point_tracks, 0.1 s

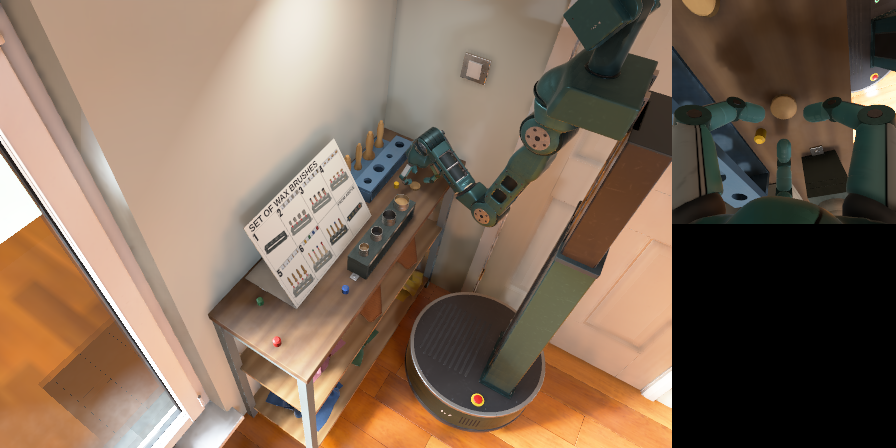R 276 -154 1684, -1 64 77, 11 76 -64, 48, tips 0 -32 137, 28 16 137, -28 16 137. Base. Camera 1233, 1 -64 -77
0: (420.2, 151.9, 1.592)
1: (413.2, 171.3, 1.706)
2: (417.5, 185.3, 1.662)
3: (0.000, -0.032, 0.137)
4: (0.028, 0.016, 0.137)
5: (-0.028, 0.016, 0.137)
base: (0.000, 0.000, 0.000)

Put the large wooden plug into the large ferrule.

0: (420.1, 152.7, 1.595)
1: (413.1, 172.0, 1.709)
2: (417.4, 186.0, 1.665)
